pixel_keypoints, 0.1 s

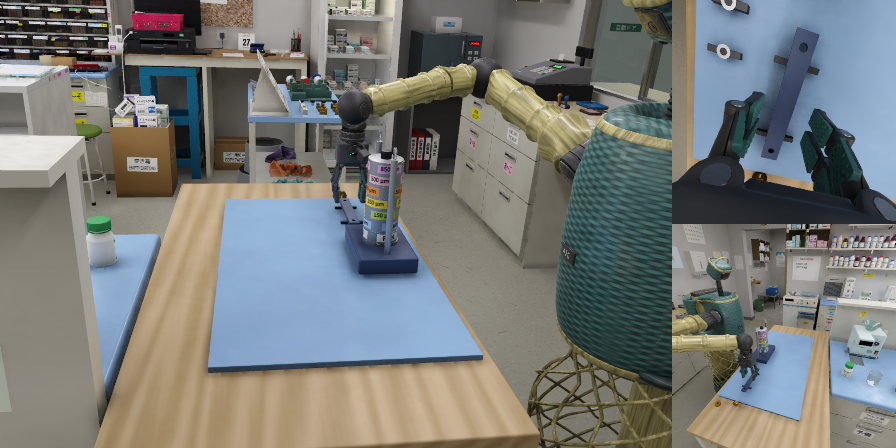R 35 -79 1574, -5 93 37, -99 0 -14, 56. Base. Camera 581, 4 -93 -37

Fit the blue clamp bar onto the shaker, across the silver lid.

R515393501524458501500458502
